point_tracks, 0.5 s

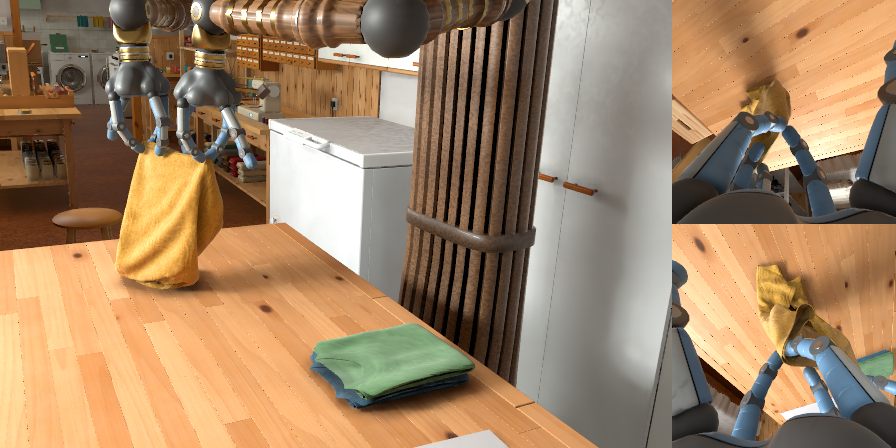R -416 -169 1469, 4 97 23, 71 14 -69, 182, tips 0 -142 158, 9 0 175, 0 60 179, -10 0 175. L -269 -141 1388, -11 94 32, 71 30 -64, 191, tips 0 151 152, 9 0 175, 0 -60 179, -9 0 175. Base. Camera 1440, 3 -96 -28
0: (137.7, 88.9, 1.440)
1: (120.8, 142.5, 1.538)
2: (168.6, 148.0, 1.399)
3: (0.000, -0.142, 0.158)
4: (0.009, 0.000, 0.175)
5: (0.000, 0.060, 0.179)
6: (-0.010, 0.000, 0.175)
10: (207.2, 96.2, 1.350)
11: (235.5, 167.5, 1.321)
12: (175.6, 143.0, 1.456)
13: (0.000, 0.151, 0.152)
14: (0.009, 0.000, 0.175)
15: (0.000, -0.060, 0.179)
16: (-0.009, 0.000, 0.175)
base: (0.000, 0.000, 0.000)

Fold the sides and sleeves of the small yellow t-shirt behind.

0: (141.2, 53.1, 1.430)
1: (115.8, 110.0, 1.512)
2: (183.1, 110.3, 1.410)
4: (-0.003, 0.000, 0.167)
6: (0.002, 0.000, 0.168)
10: (224.1, 57.0, 1.383)
11: (260.7, 124.6, 1.371)
12: (182.7, 106.6, 1.467)
14: (-0.003, 0.000, 0.167)
16: (0.003, 0.000, 0.167)
